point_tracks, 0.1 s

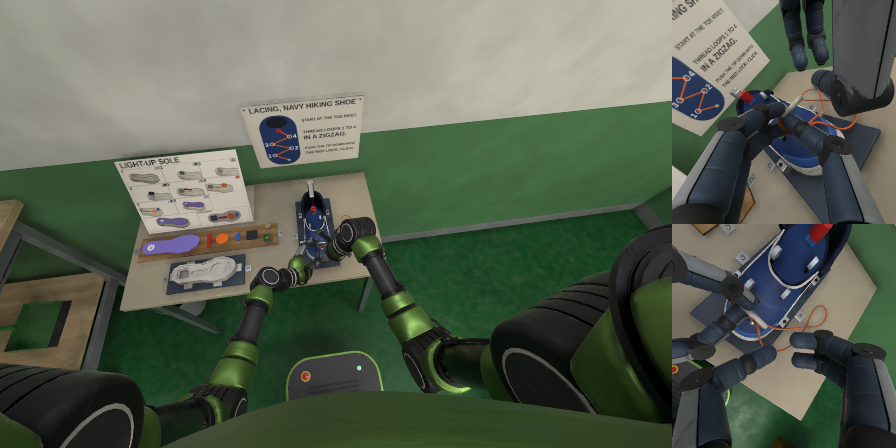R -9 62 965, -13 -7 99, 55 -83 1, 13, tips 0 -16 129, 12 14 131, -12 14 130. L -71 72 969, 40 -66 63, 61 71 36, 0, tips 0 6 145, 12 -7 148, -12 -1 146. Base. Head -8 60. Camera 1003, 0 -50 -87
0: (337.0, 246.2, 0.847)
1: (329.8, 244.9, 0.965)
2: (335.0, 236.9, 0.966)
3: (0.000, -0.016, 0.129)
4: (0.012, 0.014, 0.131)
5: (-0.012, 0.014, 0.130)
10: (298.0, 270.3, 0.893)
11: (316.4, 245.7, 0.973)
12: (312.7, 241.8, 0.966)
13: (0.000, 0.006, 0.145)
14: (0.012, -0.007, 0.148)
15: (-0.012, -0.001, 0.146)
base: (0.000, 0.000, 0.000)
head: (-0.137, 1.047)

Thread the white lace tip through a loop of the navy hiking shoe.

0: (338.0, 242.1, 0.847)
1: (328.2, 243.8, 0.963)
2: (333.4, 235.7, 0.967)
10: (292.2, 266.1, 0.888)
11: (312.2, 245.5, 0.976)
12: (308.5, 241.4, 0.972)
13: (0.000, -0.008, 0.138)
14: (0.012, 0.007, 0.142)
15: (-0.012, 0.007, 0.142)
